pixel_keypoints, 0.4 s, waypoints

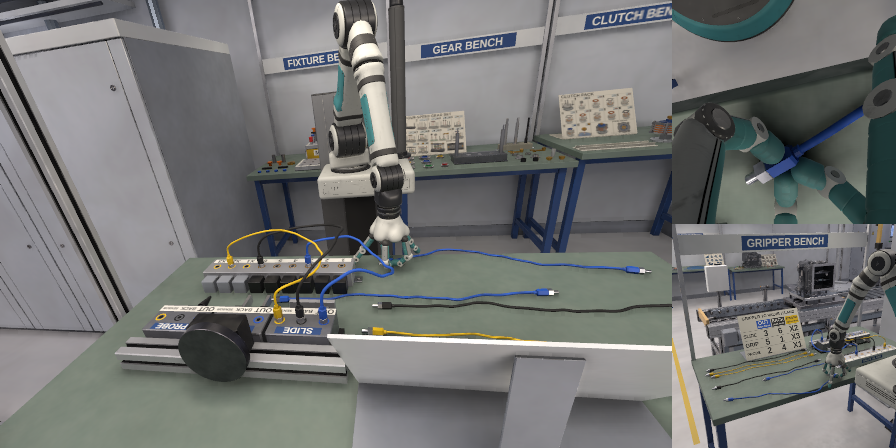R 155 112 867, 10 91 41, 23 38 -90, 13, tips 0 -14 131, 99 -32 140, 7 12 131, -8 13 131, -104 -34 137. Base. Camera 473, -11 -91 -41

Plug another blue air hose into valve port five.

R552499499552554493554558506t500508494i502499499m497491494r502492495l504502503 B500500500
